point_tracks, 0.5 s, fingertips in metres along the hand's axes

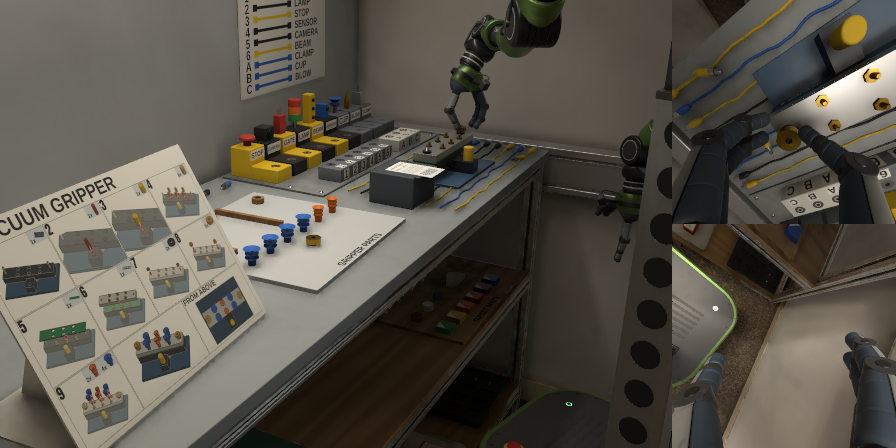R 698 23 1998, -15 64 75, -4 -76 64, 126, tips 0 -75 146, 12 74 147, -12 74 147. L 341 -263 2059, 5 92 38, -91 20 -36, 31, tips 0 25 145, 12 -24 147, -12 -24 147. Base. Camera 1440, 1 -94 -35
0: (630.1, 201.0, 1.908)
1: (617.3, 254.9, 1.951)
2: (602.4, 210.6, 2.045)
3 thumb: (0.000, -0.075, 0.146)
4 index: (0.012, 0.074, 0.147)
5 middle: (-0.012, 0.074, 0.147)
10: (465.6, 76.8, 2.014)
11: (456.7, 123.9, 2.050)
12: (473.4, 121.0, 2.068)
13 thumb: (0.000, 0.025, 0.145)
14 index: (0.012, -0.024, 0.147)
15 middle: (-0.012, -0.024, 0.147)
base: (0.000, 0.000, 0.000)

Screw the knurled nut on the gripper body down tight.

0: (630.1, 201.0, 1.909)
1: (617.4, 254.9, 1.952)
2: (602.4, 210.6, 2.046)
10: (461.8, 76.3, 2.025)
11: (452.3, 123.0, 2.060)
12: (468.8, 120.5, 2.078)
13 thumb: (0.000, 0.024, 0.146)
